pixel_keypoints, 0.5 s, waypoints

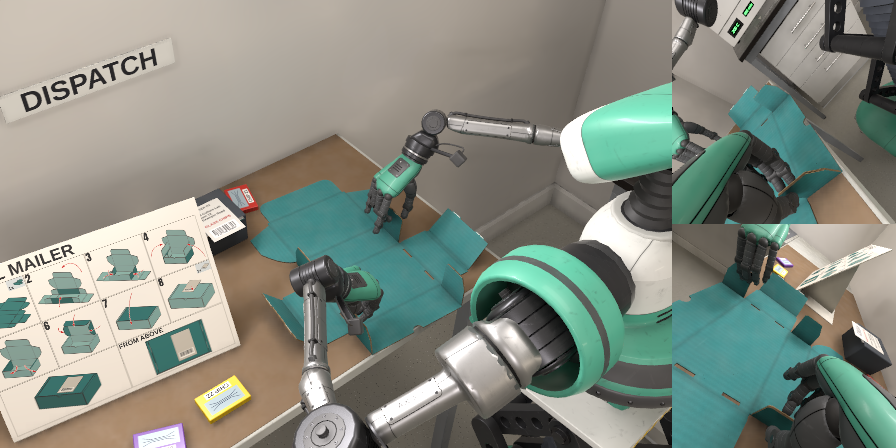R 128 -14 1573, 3 76 65, -83 37 -40, 40, tips 15 24 124, 21 102 125, 4 57 126, -12 56 122, -28 91 109. L 40 174 1374, -10 60 79, -84 37 -40, 7, tips 15 -34 124, 21 -57 125, 4 -56 125, -12 -56 122, -28 -53 109. Base. Camera 1137, 1 -72 -69

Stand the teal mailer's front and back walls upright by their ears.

R560422500567482499549496501t500507500i500501500m500494500r500495500l500500500 L529585500516640501524633499t501481493i500512496m500507497r500508500l501503500 B500499500
